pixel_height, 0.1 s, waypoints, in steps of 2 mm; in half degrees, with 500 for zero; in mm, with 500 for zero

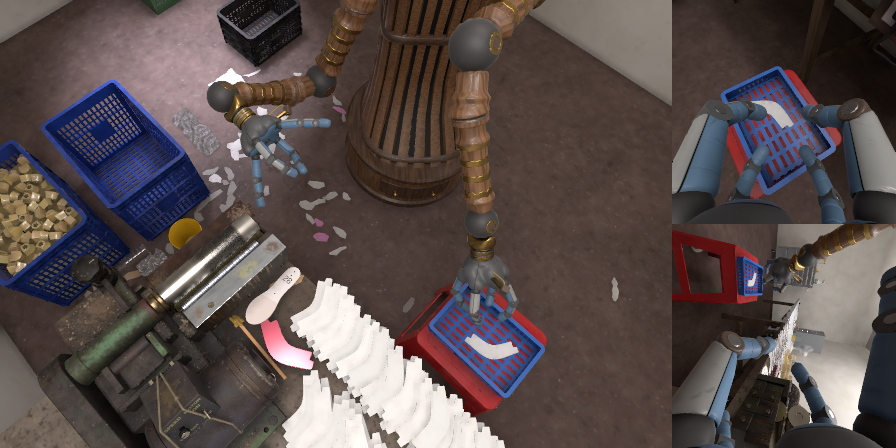R -99 995 554, 71 19 -68, -33 -77 -55, 40, tips 0 -30 179, 145 0 158, 0 30 179, -146 0 157. L 420 1208 224, 18 73 -66, -56 -48 -68, 75, tips 0 47 179, 47 0 178, 0 -47 179, -47 0 178. Camera 1846, 0 93 37, 100 0 0

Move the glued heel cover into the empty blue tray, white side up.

done
